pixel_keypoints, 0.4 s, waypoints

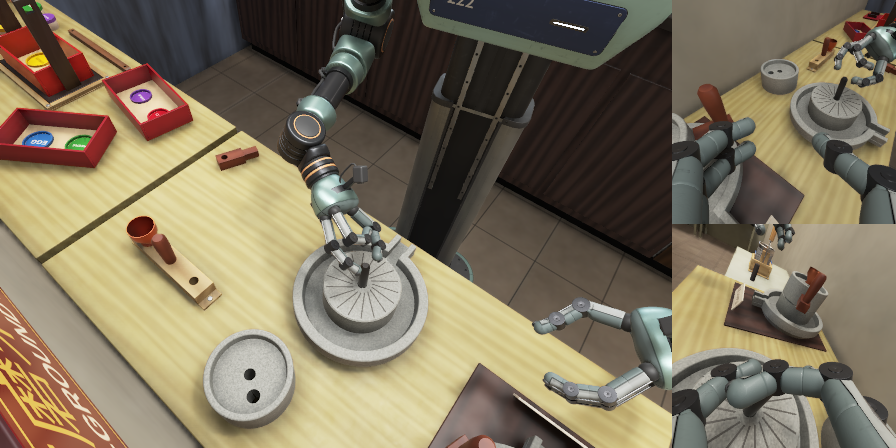R 50 57 626, 47 86 -19, -62 17 -76, 11, tips 0 -28 140, 12 -22 98, -12 22 146. L 269 160 487, -88 21 43, 9 -81 58, 50, tips 0 34 146, 12 -33 147, -12 -33 147. Base. Camera 1491, 4 -58 -81

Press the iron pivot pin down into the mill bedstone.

R495452492536544494524552488t500500500i500500500m500500500 L834680500709653497721732503t500501500i500500500m500500500
